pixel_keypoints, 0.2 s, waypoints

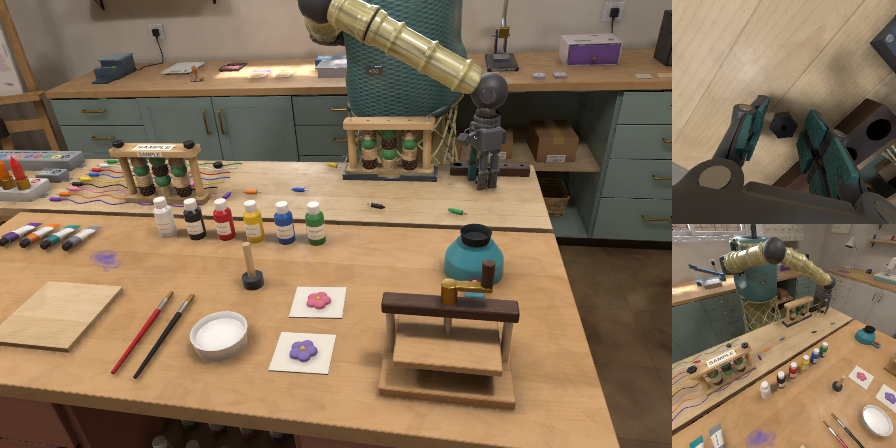R 386 -121 1334, 7 86 50, -20 -48 85, 46. Base. Camera 1467, -7 -86 -51

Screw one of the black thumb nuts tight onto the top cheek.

R647366500646433513641428487 B500500500
